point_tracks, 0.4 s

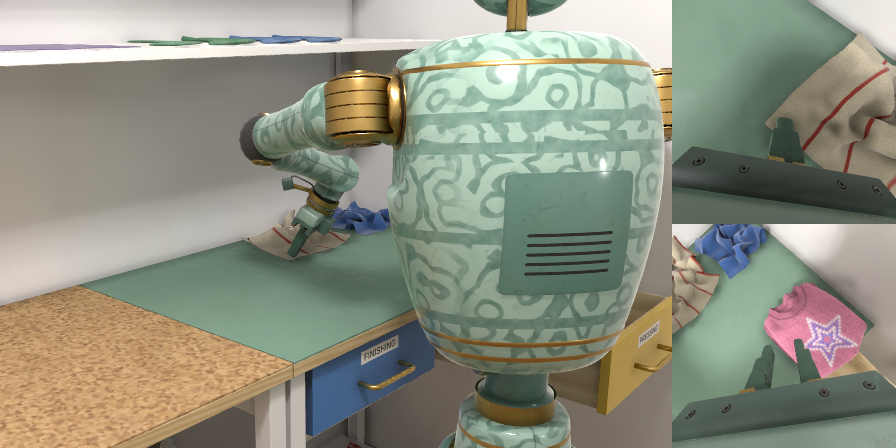R 286 -83 1766, -16 72 67, 95 -8 31, 29. L -94 59 1807, -47 80 38, 34 -23 91, 0. Base. Camera 1312, 0 -97 -24
0: (481.8, 141.4, 1.685)
1: (456.1, 185.6, 1.758)
2: (476.3, 184.2, 1.774)
10: (317.7, 206.2, 1.762)
11: (294.7, 248.4, 1.816)
12: (291.3, 250.7, 1.798)
base: (0.000, 0.000, 0.000)

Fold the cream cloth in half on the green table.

0: (481.8, 141.5, 1.685)
1: (456.1, 185.6, 1.758)
2: (476.2, 184.3, 1.774)
10: (315.1, 207.8, 1.753)
11: (292.1, 250.2, 1.808)
12: (288.6, 252.6, 1.789)
